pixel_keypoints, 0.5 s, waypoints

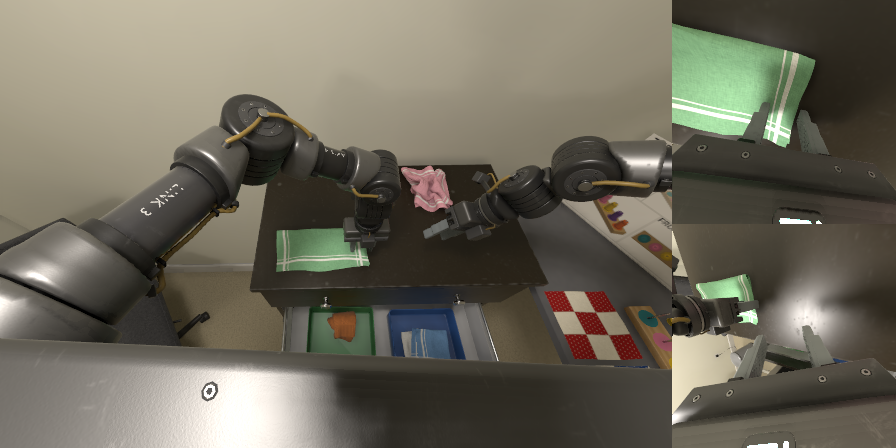R 247 25 626, -49 39 78, 86 8 49, 50. L 72 66 732, -4 54 84, 100 -3 6, 40. Base. Camera 1050, 0 -54 -84

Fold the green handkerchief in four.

R645482500 L530499499527532498521533502 B500500500
